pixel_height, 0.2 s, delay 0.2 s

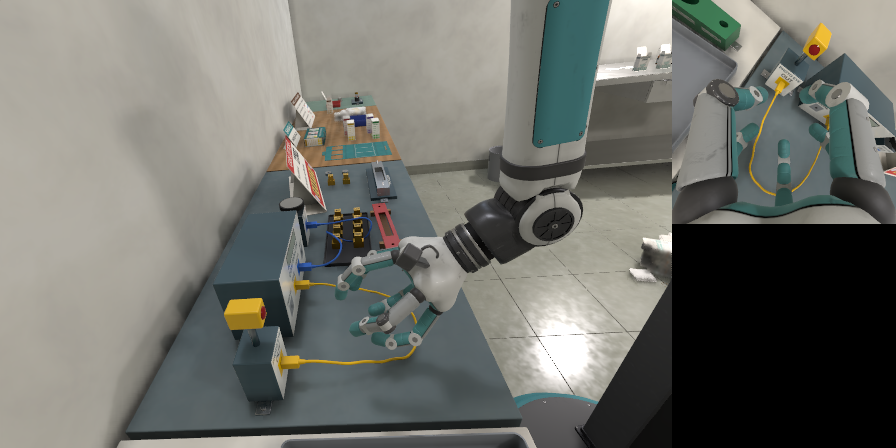R 6 340 321, -82 58 1, 19 25 95, 69, tips 0 -43 146, 40 -13 147, 25 34 146, -25 34 147, -40 -13 147. Camera 503, -5 52 85, 99 10 0

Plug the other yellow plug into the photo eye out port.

R366305167500500501501t500500500i500500500m500500500r500499500l500500500
